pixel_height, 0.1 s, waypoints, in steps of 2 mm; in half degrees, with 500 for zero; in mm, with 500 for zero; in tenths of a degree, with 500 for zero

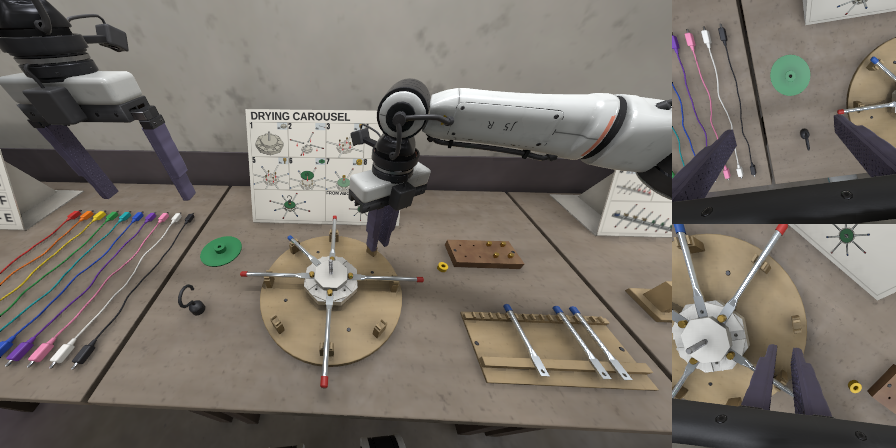R 88 350 319, 0 100 1, 90 0 44, 19. L -321 218 316, 0 100 0, 100 0 -4, 128. Base. Camera 1225, 0 68 73, 100 0 0

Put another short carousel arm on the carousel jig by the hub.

R408255437499503499500 L145189504 B500500499
